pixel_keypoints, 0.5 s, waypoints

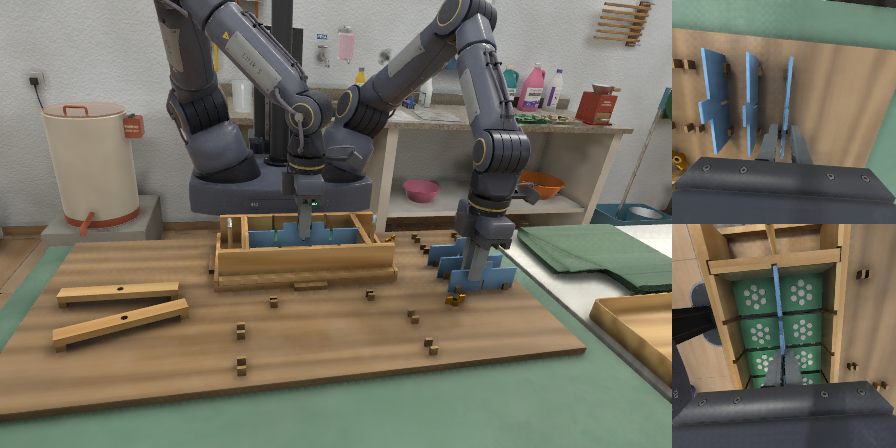R -62 11 807, -7 90 43, 21 44 -87, 3. L 250 85 769, -7 90 43, 21 44 -87, 17. Base. Camera 452, 7 -90 -43

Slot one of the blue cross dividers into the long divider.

R470415498465497506469510490 L649475497637568507631559488 B500500500
